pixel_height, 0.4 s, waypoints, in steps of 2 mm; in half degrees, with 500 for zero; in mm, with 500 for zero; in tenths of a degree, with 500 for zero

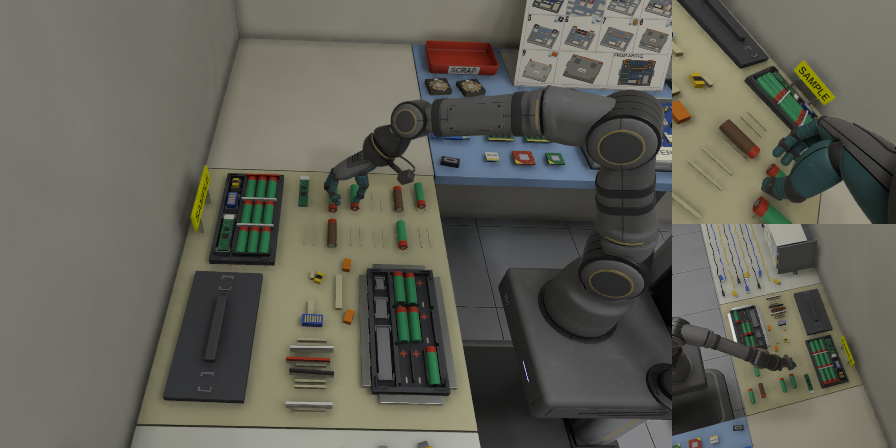R 48 696 654, 1 100 0, -100 1 2, 24, tips 12 21 105, 20 58 105, 5 58 105. Base. Camera 1558, 3 76 64, 100 -4 0

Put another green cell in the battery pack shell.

R337187421500502501501t500500500i500500500m500500500 B501500501
